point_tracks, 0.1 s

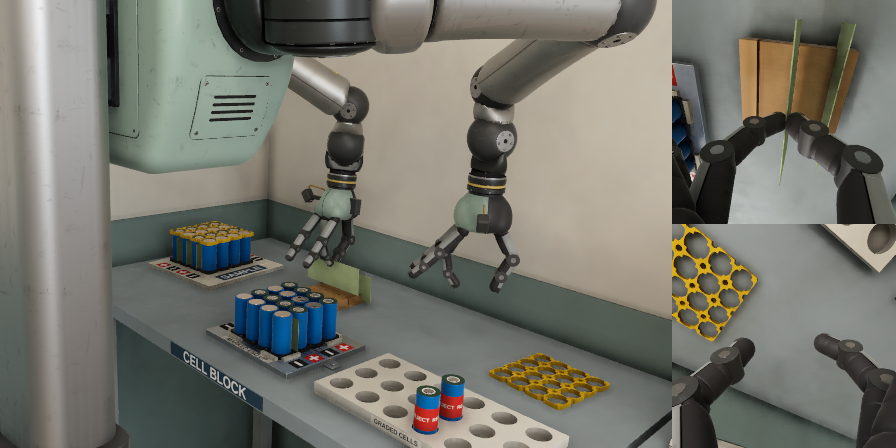R 228 92 1143, -6 97 24, -99 -9 12, 47, tips 0 -33 145, 23 101 131, 0 32 147, -23 100 132. L -8 70 1423, -12 98 17, 69 -5 73, 0, tips 0 9 144, 23 -97 134, 0 -4 146, -23 -94 136. Base. Camera 511, 5 -97 -25
0: (482.7, 207.9, 1.113)
1: (495.2, 281.4, 1.139)
2: (453.9, 277.3, 1.147)
3: (0.000, -0.033, 0.145)
4: (0.023, 0.101, 0.131)
5: (0.000, 0.032, 0.147)
6: (-0.023, 0.100, 0.132)
10: (338.2, 199.5, 1.402)
11: (334.6, 257.1, 1.430)
12: (327.8, 257.9, 1.415)
13: (0.000, 0.009, 0.144)
14: (0.023, -0.097, 0.134)
15: (0.000, -0.004, 0.146)
16: (-0.023, -0.094, 0.136)
base: (0.000, 0.000, 0.000)

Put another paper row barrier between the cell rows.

0: (482.7, 207.9, 1.113)
1: (495.2, 281.3, 1.138)
2: (453.9, 277.2, 1.146)
4: (0.023, 0.103, 0.129)
5: (0.000, 0.032, 0.146)
6: (-0.023, 0.103, 0.128)
10: (337.8, 176.5, 1.387)
11: (333.8, 235.1, 1.416)
12: (327.0, 235.7, 1.402)
13: (0.000, 0.002, 0.142)
14: (0.023, -0.091, 0.139)
15: (0.000, 0.008, 0.140)
16: (-0.023, -0.092, 0.138)
